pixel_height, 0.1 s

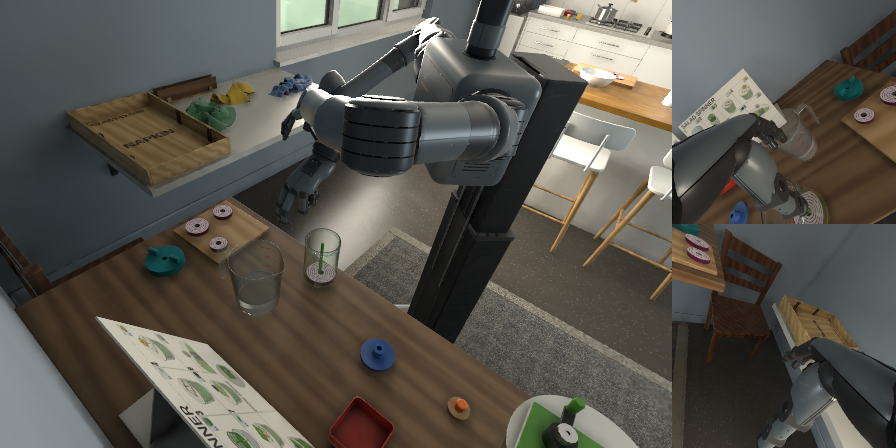R -65 668 1252, 0 100 0, -100 0 -8, 96, tips 17 -13 122, 29 106 123, 6 107 125, -18 107 121. L -31 545 670, 0 100 1, 62 0 79, 81, tips 17 2 123, 28 -95 125, 6 -95 124, -13 -40 67. Base. Camera 747, 6 65 75, 100 -10 0

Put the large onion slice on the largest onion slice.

R300135078500500500500 L277202202500512500499t500501500i500500500m500500500r500500500 B500500500
